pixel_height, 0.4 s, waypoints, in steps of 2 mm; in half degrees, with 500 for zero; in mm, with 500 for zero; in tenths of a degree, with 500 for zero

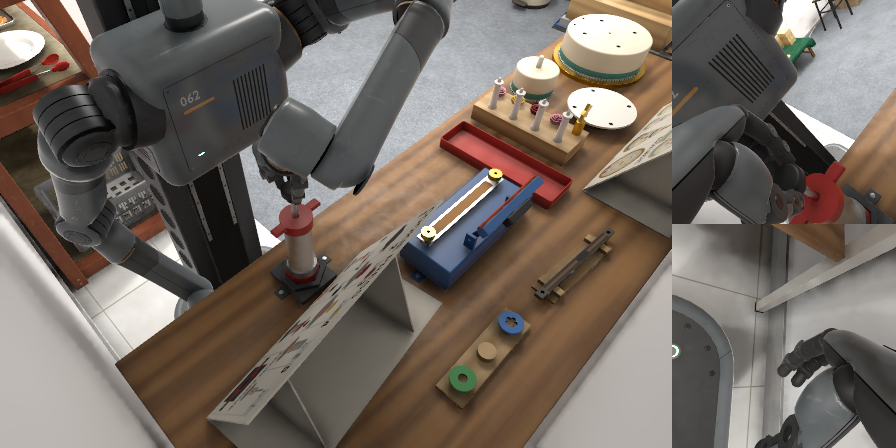R -371 1251 574, -29 88 36, 5 39 -92, 66, tips 16 5 124, 27 88 125, 6 88 125, -13 40 67. L -83 567 548, 1 100 1, 42 1 -91, 25, tips 17 -26 123, 25 -68 125, 6 -67 124, -14 -42 56. Base. Camera 1621, -2 77 64, 100 2 0

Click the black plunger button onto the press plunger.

R207358186500500500501t500500500i500500500m500500500r500500500 L291184530500500500503t500501500i500498500m500499500r500500500 B500500500
